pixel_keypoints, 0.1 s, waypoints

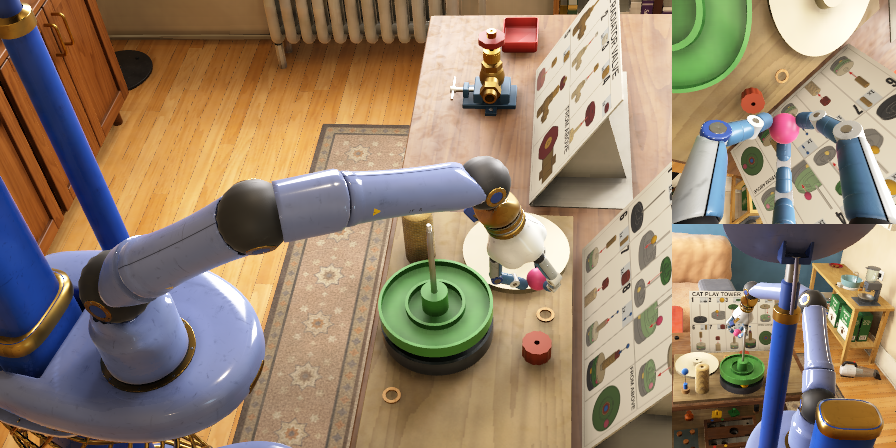R 314 82 1470, 44 55 71, 88 -42 -22, 31, tips 0 -23 146, 20 12 146, -21 11 146. Base. Camera 1311, -13 -69 -71

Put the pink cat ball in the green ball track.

R622504466637577467660570465t500506498i490496496m510495496 B500500500
